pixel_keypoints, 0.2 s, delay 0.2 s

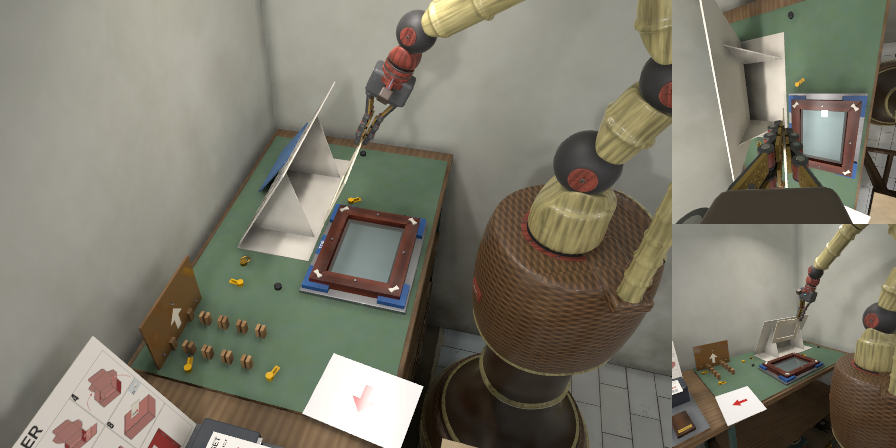R 65 -204 1287, -34 63 70, 90 42 6, 2. Base. Camera 1035, -3 -72 -69

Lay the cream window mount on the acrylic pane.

R556364525532418523537423522 B500500500
